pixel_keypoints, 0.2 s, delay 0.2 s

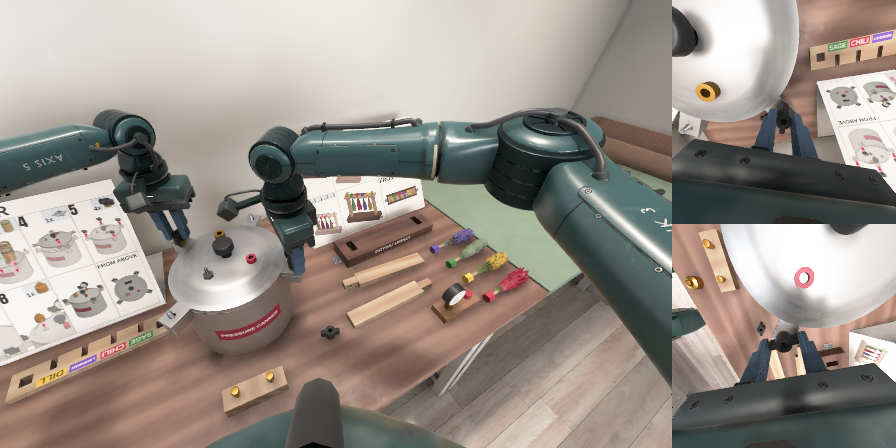R -78 65 503, 0 76 65, -46 -58 67, 38. L -325 18 555, 0 76 65, -99 7 -9, 20. Base. Camera 570, 0 -76 -65

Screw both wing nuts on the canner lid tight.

R449474501449563509464538495 L315436502340507515343514488 B500500500
